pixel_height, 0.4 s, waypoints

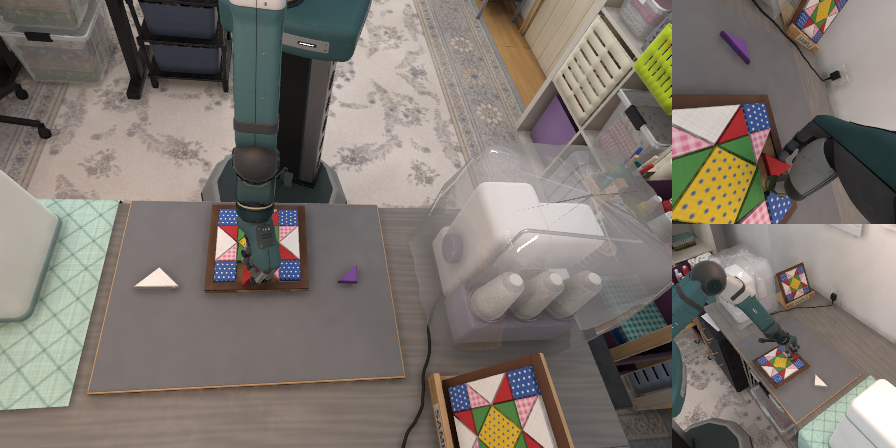R -63 735 360, -35 94 -1, 48 17 -86, 15, tips 15 26 124, 15 68 126, 6 44 74. Base. Camera 782, 12 83 54, 99 -14 0

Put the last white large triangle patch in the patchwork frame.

R246264048501502500499t500500500i500499500m500500500 B500500500
